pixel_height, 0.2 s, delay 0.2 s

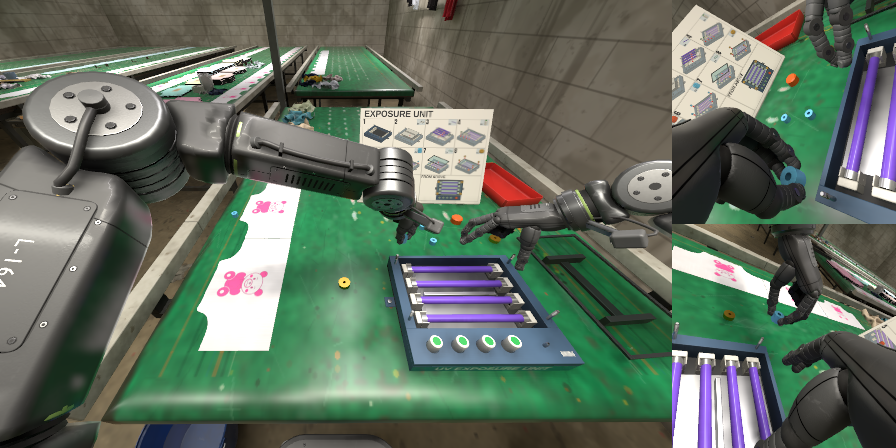R 294 324 281, -19 98 -8, -79 -10 60, 81, tips 12 -10 103, 20 88 105, 5 89 105, -8 34 56, -18 33 50. L 143 340 337, 0 100 0, -64 0 -77, 10, tips 13 -27 104, 20 -48 105, 5 -49 105, -9 -36 47, -18 -35 42. Base. Head 0 42. Camera 471, 0 67 74, 100 0 0

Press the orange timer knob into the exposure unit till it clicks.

R478222163497532489500t500500500i500501500m500500500r500500500l500500500 L403236132500500500490t503486496i498508497m500506498r500500500l500500500 B500500500 E499500
